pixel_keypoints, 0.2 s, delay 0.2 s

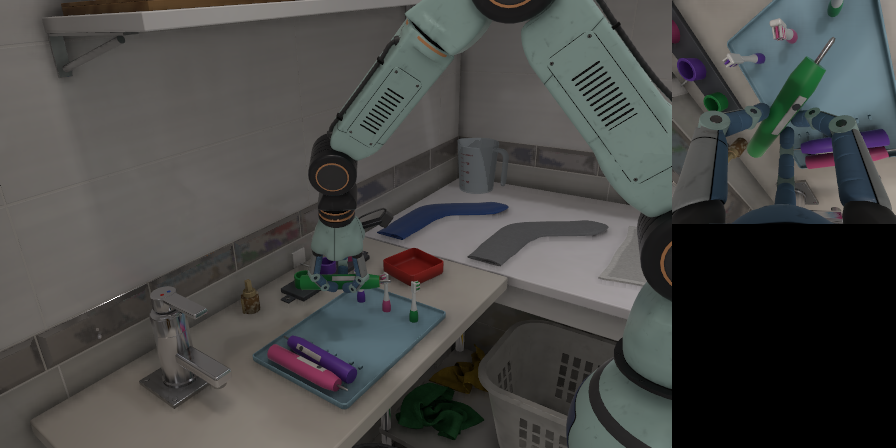R 9 105 958, 5 78 63, -13 63 -77, 23, tips 0 -27 146, 12 11 142, -12 11 143. Base. Camera 573, -6 -92 -39

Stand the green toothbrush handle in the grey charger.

R489508502489549519495568538t500513495i495493497m504492496 B500500500
